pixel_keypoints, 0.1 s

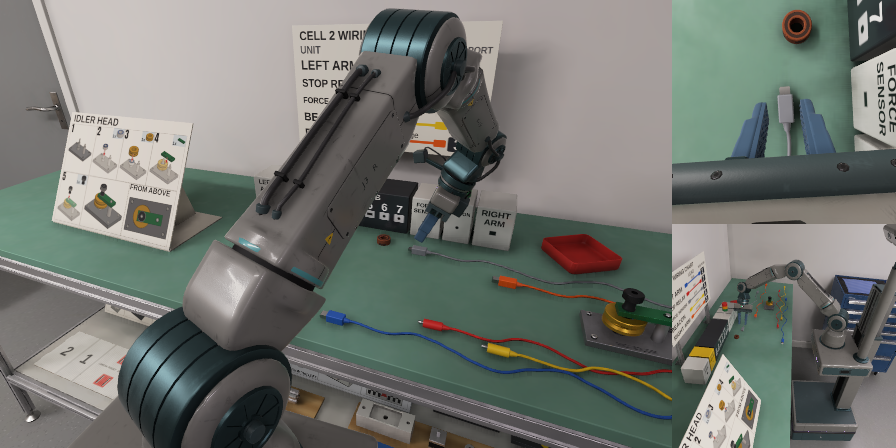R 189 17 852, -36 75 56, 39 -43 81, 29. Base. Camera 468, -2 -89 -46

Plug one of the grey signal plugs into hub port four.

R613460514583532514588517513
